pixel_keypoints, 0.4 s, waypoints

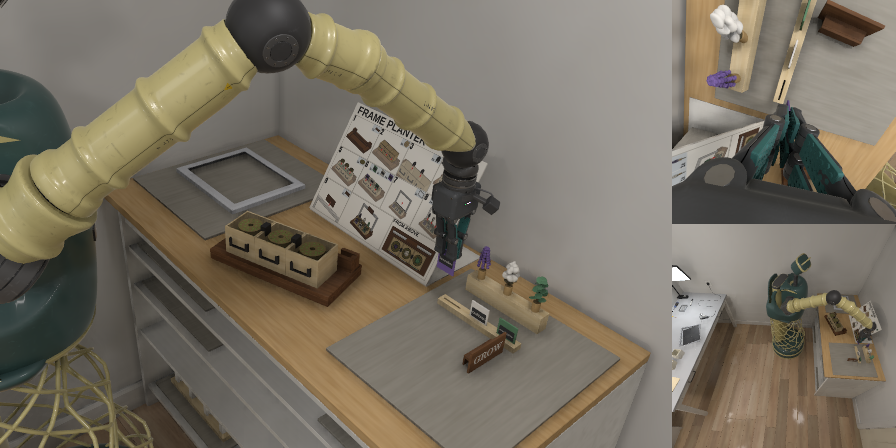R 227 47 1379, -4 84 54, -75 34 -57, 2. Base. Camera 915, 4 -85 -53

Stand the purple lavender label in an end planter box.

R547432511543506511538510513 B500500500
